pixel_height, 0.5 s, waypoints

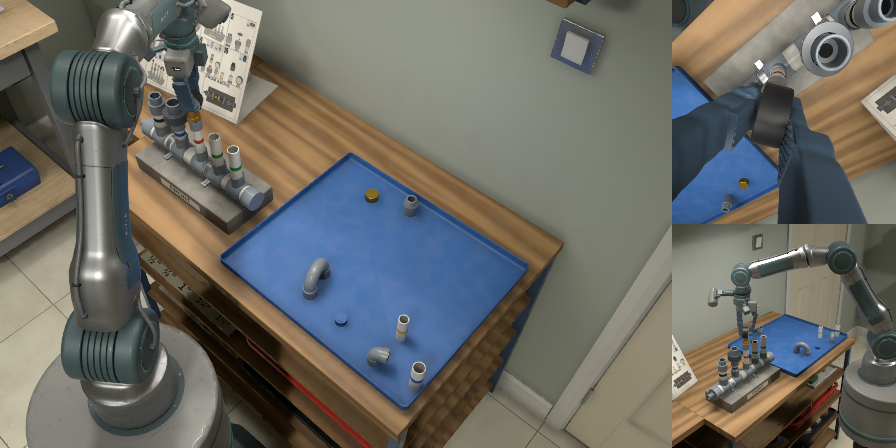R -300 940 1107, 0 100 -1, 8 1 100, 21. Base. Camera 1209, 1 78 63, 100 -1 0

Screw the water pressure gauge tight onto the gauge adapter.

R195101263500580499491 B500500500
